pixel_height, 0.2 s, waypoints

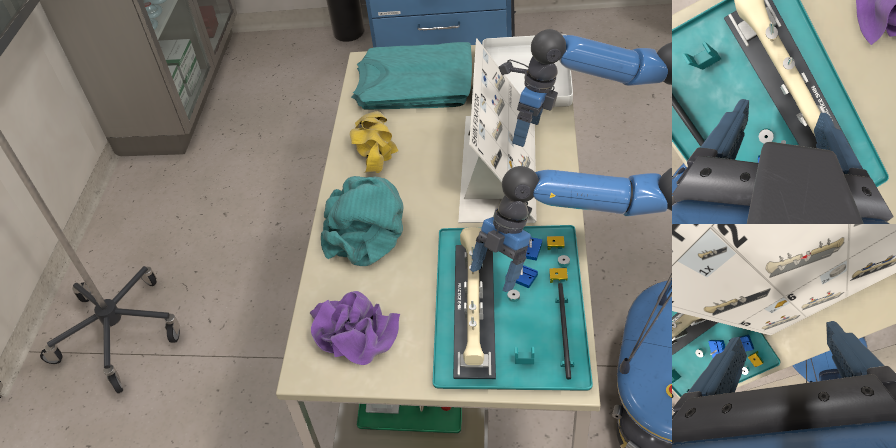R 244 1286 1483, -22 97 -6, 47 16 87, 94. L 113 1382 1128, -32 90 -30, -69 0 73, 79. Base. Camera 1504, -12 71 69, 99 17 0

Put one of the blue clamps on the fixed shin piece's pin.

R526128218 L502258118498535504500 B500500500
